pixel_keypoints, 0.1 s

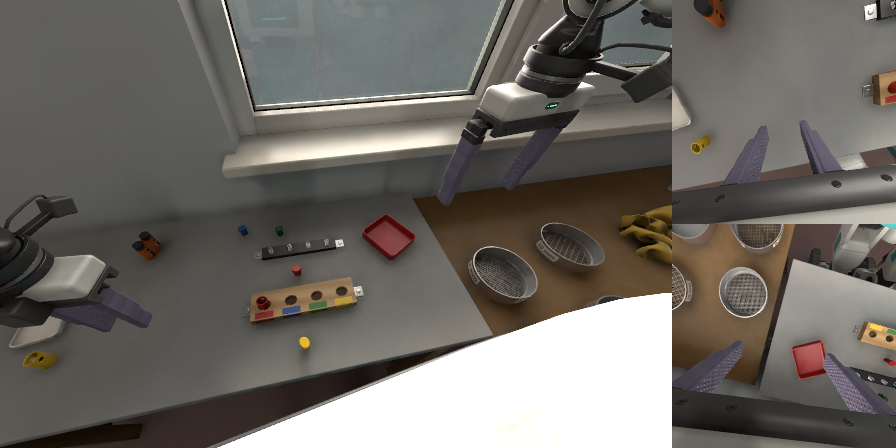R 258 -64 405, 0 65 76, -95 23 -19, 128. L -362 166 383, 0 65 76, 99 -8 6, 50. Base. Camera 491, 0 -65 -76

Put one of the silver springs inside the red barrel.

R682348502673434501605458501 L176613472276652476233658478 B500500500
